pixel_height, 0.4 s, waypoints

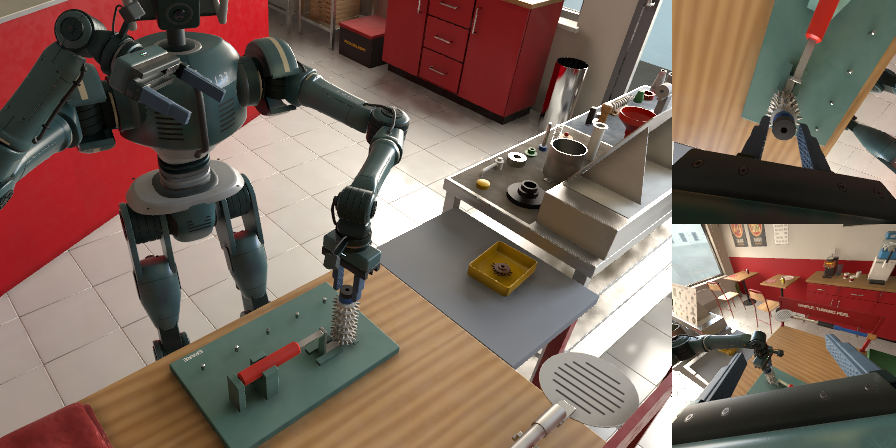R -189 389 803, 88 37 -29, -25 -14 -96, 110. L 65 800 834, -2 100 -2, -75 0 66, 39. Base. Camera 977, 3 61 80, 100 -5 0

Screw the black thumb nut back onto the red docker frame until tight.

R199103586 L346288175502397501500 B500500500
